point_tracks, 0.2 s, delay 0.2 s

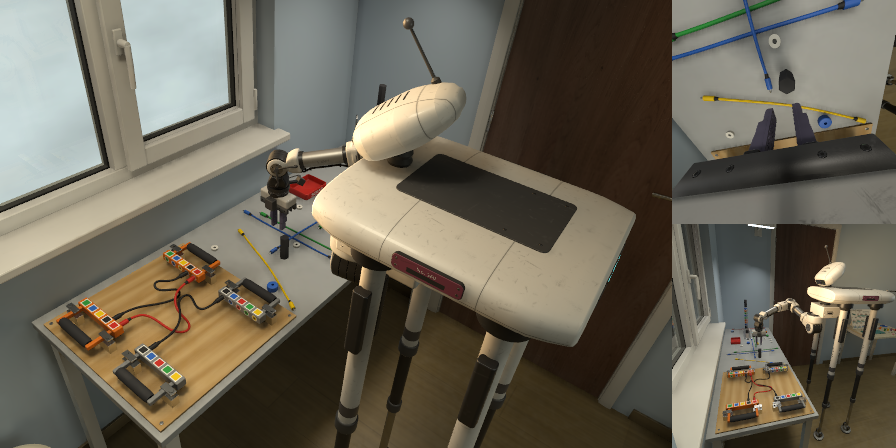R -185 -1 1671, -7 80 60, 79 40 -45, 24. Base. Camera 1155, 7 -80 -60
0: (277.5, 191.4, 1.599)
1: (272.4, 219.8, 1.681)
2: (282.6, 225.4, 1.661)
base: (0.000, 0.000, 0.000)

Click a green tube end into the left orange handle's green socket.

0: (297.9, 188.3, 1.686)
1: (292.1, 215.5, 1.768)
2: (302.0, 220.7, 1.748)
